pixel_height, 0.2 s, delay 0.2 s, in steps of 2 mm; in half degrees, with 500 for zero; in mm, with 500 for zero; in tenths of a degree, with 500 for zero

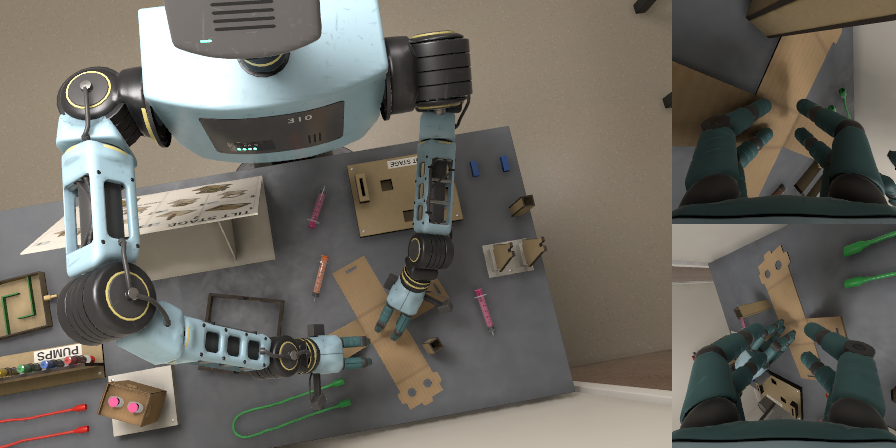R 33 1177 8, 60 80 4, -80 60 -5, 41, tips 19 -28 131, 19 29 132, -19 27 131, -19 -28 131. L 114 1293 66, -29 77 -57, -35 -64 -68, 25, tips 19 21 131, 19 -21 131, -19 -21 131, -19 21 131. Base. Camera 2101, 0 98 21, 100 0 0

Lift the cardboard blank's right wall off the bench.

R350351455500503501499t500500500i500500500m500500500r500500500 L390324410500500500507t500501500i500494502m500486503r500500500 B500500500
